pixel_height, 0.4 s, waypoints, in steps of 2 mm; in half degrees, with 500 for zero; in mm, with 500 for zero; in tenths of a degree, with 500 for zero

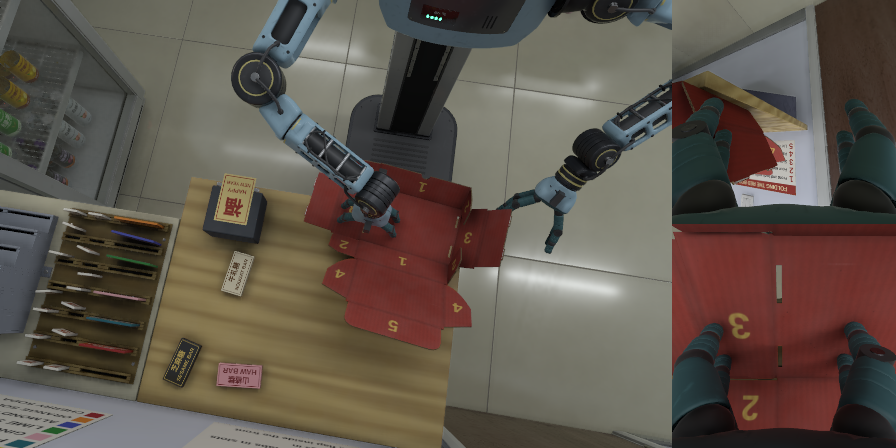R 76 1054 243, -1 100 0, 96 1 -27, 112, tips 18 -66 131, 19 66 131, -19 66 131, -19 -66 131. L 431 1005 212, -42 69 -58, 81 0 -59, 112, tips 19 66 131, 19 -66 131, -19 -65 131, -19 66 131. Base. Camera 1919, 0 98 22, 100 0 0

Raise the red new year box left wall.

R367219429501499502489t500502500i500493502m500496502r500502501 L493218475516510488500t500499500i500500500m500498499 B500500500
